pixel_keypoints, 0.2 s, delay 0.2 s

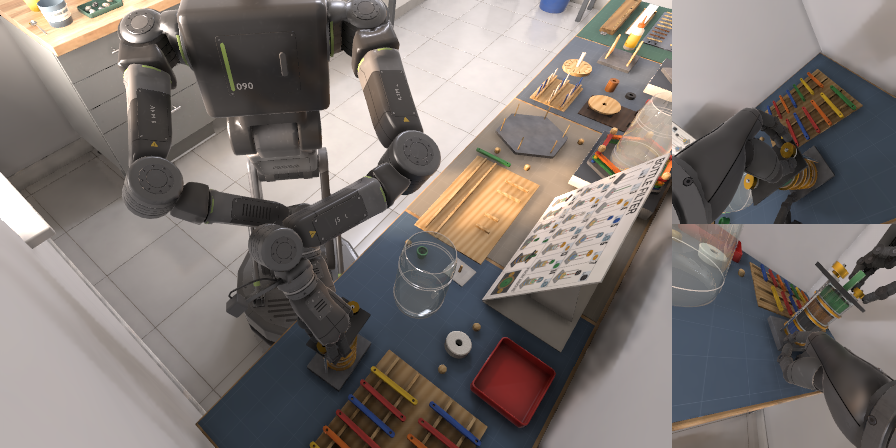R -21 196 964, 9 75 66, 29 62 -73, 0, tips 32 78 95, 29 111 121, 6 40 64, -10 37 59, -22 37 54. L -23 218 744, 2 61 79, -74 -52 43, 24, tips 15 -28 124, 24 -67 125, 6 -65 125, -10 -42 56, -22 -42 51. Base. Camera 893, -2 -61 -79

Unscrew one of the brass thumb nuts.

R486573504489618506491627506t500500500i499488504m500500501r500500500l500500501 L484634503489658510485697495t500502500i500499500m500498500r500501504l500501503 B500500500
